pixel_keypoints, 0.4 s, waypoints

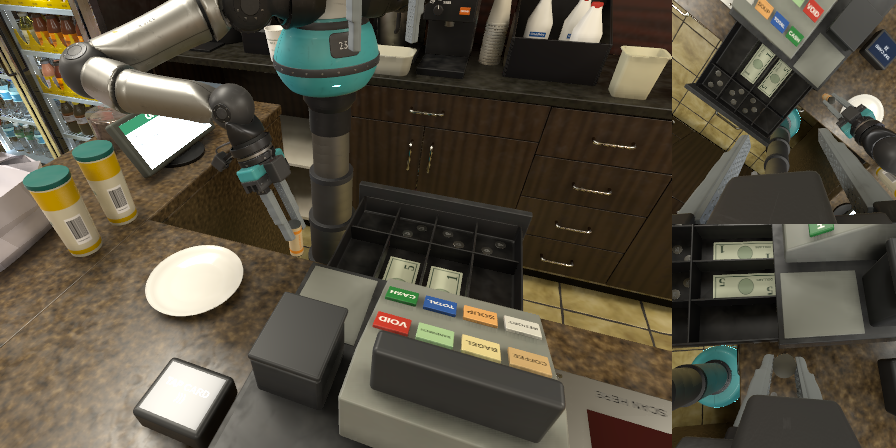R -76 8 701, 37 83 42, -48 56 -68, 24. L 66 -258 540, 1 77 64, -90 28 -32, 80. Camera 628, -1 -77 -64

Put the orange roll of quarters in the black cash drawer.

R511409530538488523534498544 L554101500
